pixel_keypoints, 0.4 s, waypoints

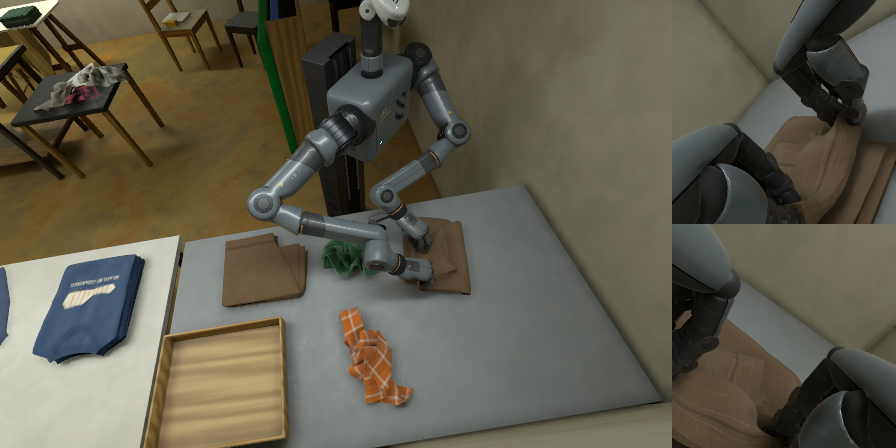R 281 174 996, 33 55 77, 94 -9 -33, 3, tips 16 29 123, 24 49 124, 6 50 126, -13 48 122. L 280 77 1063, 30 64 70, -74 -31 60, 0, tips 17 -43 124, 25 -59 125, 6 -60 126, -13 -51 122. Base. Camera 999, -10 -56 -82

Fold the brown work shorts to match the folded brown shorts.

R575554505578579503581579506t506537483i498479489m500487493r501499500 L571499503t506465480i498522490m500514494r500501500
